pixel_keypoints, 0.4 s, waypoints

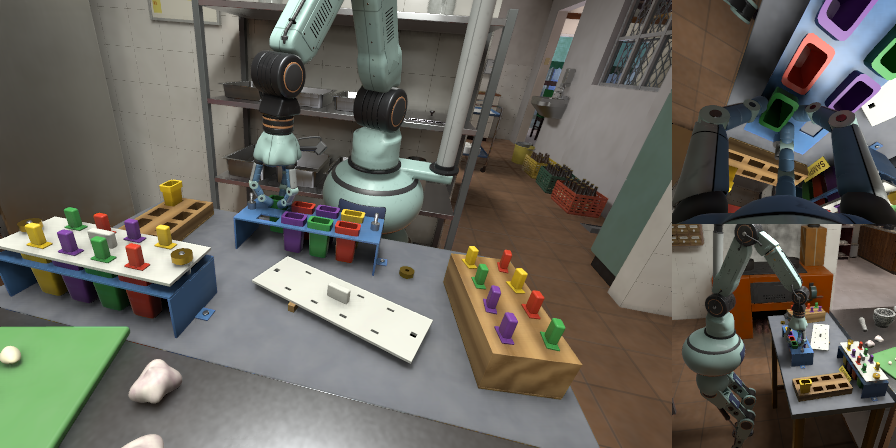R -127 -53 715, -9 86 50, -22 47 -85, 27, tips 0 -29 147, 12 12 143, -13 12 143. Base. Camera 383, 8 -89 -45

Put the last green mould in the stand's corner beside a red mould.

R442386504446458509436474497t500494499i505503500m494503500 B500500500
